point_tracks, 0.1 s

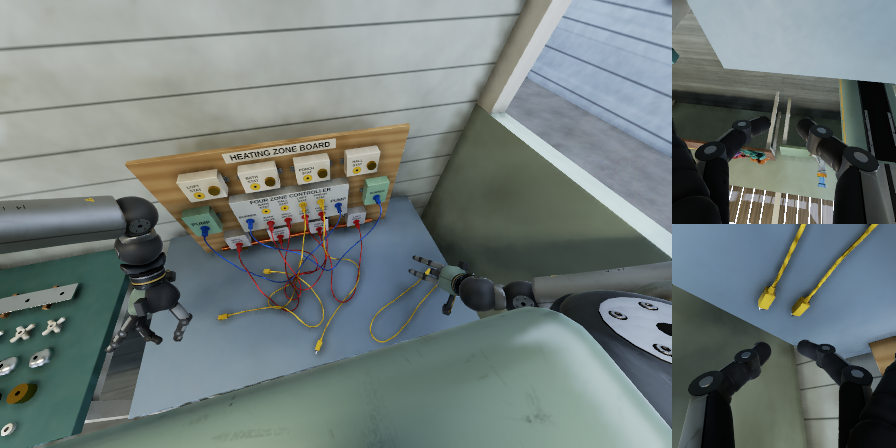R 354 164 732, 15 4 99, -94 -29 15, 25, tips 0 -22 145, 23 102 129, 0 21 147, -23 103 129. L -405 270 538, 3 96 29, 98 -8 16, 25, tips 0 22 145, 23 -102 129, 0 -21 146, -23 -100 131. Base. Camera 775, 0 -60 -80
0: (457.6, 281.3, 0.614)
1: (450.4, 275.6, 0.729)
2: (436.3, 271.1, 0.736)
3: (0.000, -0.022, 0.145)
4: (0.023, 0.102, 0.129)
5: (0.000, 0.021, 0.147)
6: (-0.023, 0.103, 0.129)
10: (153.0, 292.1, 0.502)
11: (176.7, 333.8, 0.541)
12: (155.9, 336.8, 0.534)
13: (0.000, 0.022, 0.145)
14: (0.023, -0.102, 0.129)
15: (0.000, -0.021, 0.146)
16: (-0.023, -0.100, 0.131)
base: (0.000, 0.000, 0.000)

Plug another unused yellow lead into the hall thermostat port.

0: (451.1, 280.7, 0.627)
1: (449.2, 278.0, 0.737)
2: (435.7, 271.3, 0.749)
3: (0.000, -0.022, 0.144)
4: (0.023, 0.102, 0.130)
5: (0.000, 0.020, 0.146)
6: (-0.023, 0.102, 0.129)
10: (153.8, 293.0, 0.501)
11: (175.9, 335.3, 0.540)
12: (155.2, 337.3, 0.534)
15: (0.000, -0.021, 0.147)
16: (-0.023, -0.103, 0.129)
